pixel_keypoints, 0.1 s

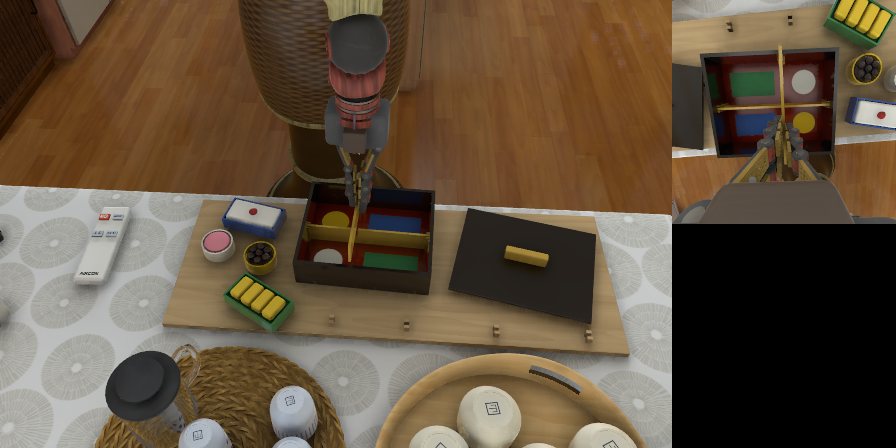R 37 -47 946, 3 70 72, -99 -8 13, 2. Camera 792, -4 -65 -76

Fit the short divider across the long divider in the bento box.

R520374502526460503516458502
